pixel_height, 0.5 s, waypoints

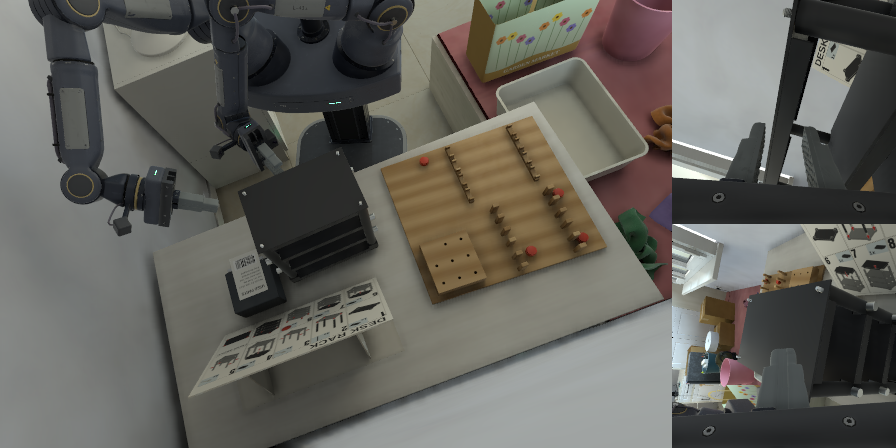R -372 733 329, 88 48 -5, -44 77 -45, 0. L -269 824 447, 62 -18 -77, 0 97 -22, 32. Base. Camera 1092, -16 93 35, 99 17 0

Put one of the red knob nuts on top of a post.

R211204359500500500501 L304156227488466575508
